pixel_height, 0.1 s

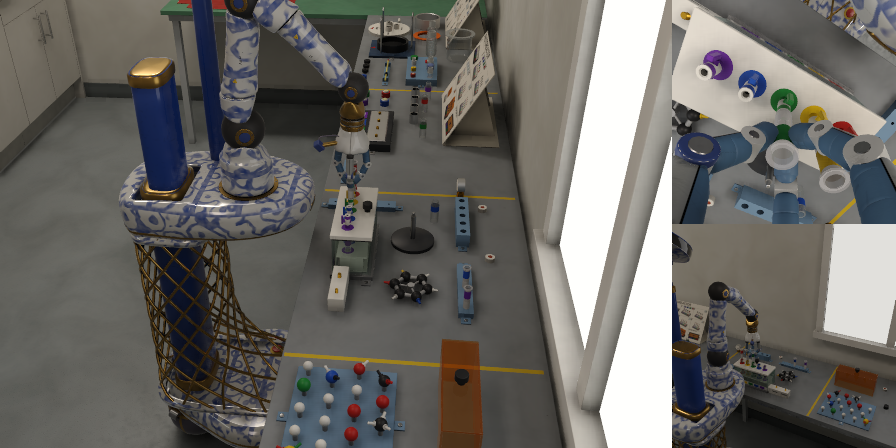R 24 949 1640, -3 100 -2, 11 3 99, 9, tips 0 -14 146, 10 6 146, -10 8 145. Base. Camera 1173, -1 55 83, 100 1 0

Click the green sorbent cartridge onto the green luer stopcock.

R350179226500500500491t500510495i489493493m510492494 B500500500
